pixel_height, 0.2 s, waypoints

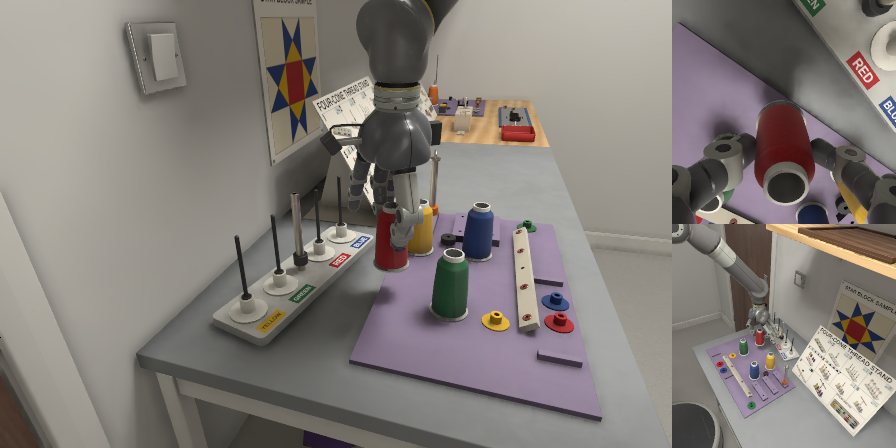R 71 276 551, -2 100 4, -23 -4 97, 40, tips 0 -33 176, 30 99 175, 0 30 178, -30 97 175. Base. Camera 404, -2 44 90, 100 4 0

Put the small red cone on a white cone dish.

R348163208500501499486t500514496i500498501m500479493r500497501
